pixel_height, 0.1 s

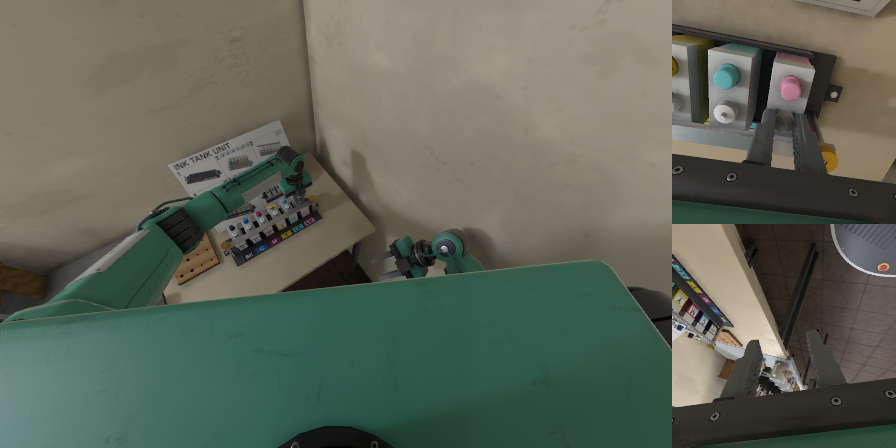R 131 642 210, -67 74 -3, 48 41 -77, 44. L -145 723 516, -1 100 0, 83 1 56, 18. Base. Head -6 61. Camera 825, 0 87 49, 100 0 0

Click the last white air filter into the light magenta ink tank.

R379267184500500500500 L298198103500500500514 B500500500 E500500
